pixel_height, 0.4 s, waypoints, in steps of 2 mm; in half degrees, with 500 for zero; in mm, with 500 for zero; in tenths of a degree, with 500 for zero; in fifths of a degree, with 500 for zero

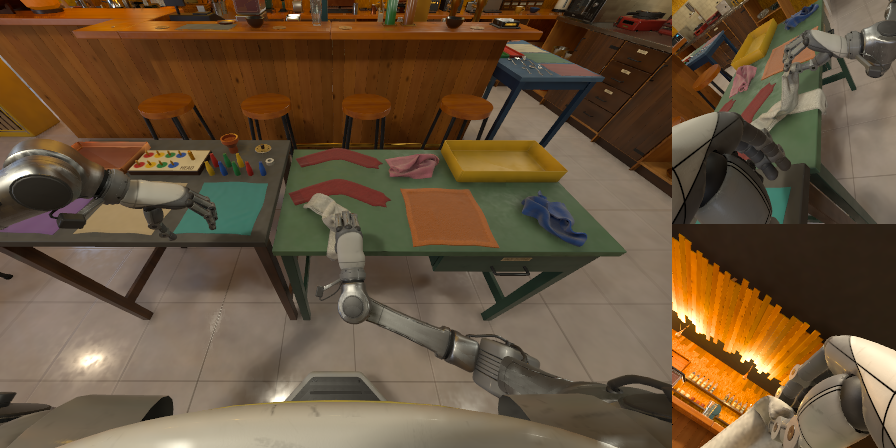R 16 487 418, -6 26 96, -2 -96 26, 0, tips 19 49 131, 24 63 135, 6 61 134, -11 59 131. L -341 416 330, 0 100 0, -87 0 -50, 69, tips 12 -8 134, 25 -94 135, 7 -93 135, -11 -94 131. Base. Head 0 50. Camera 1415, 0 77 64, 100 0 0

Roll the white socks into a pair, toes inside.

R341231451500503500500t500508497i500493498m500499499r500501500 L190229500500500500501t500500500i500500500m500500500r500500500 B500500500
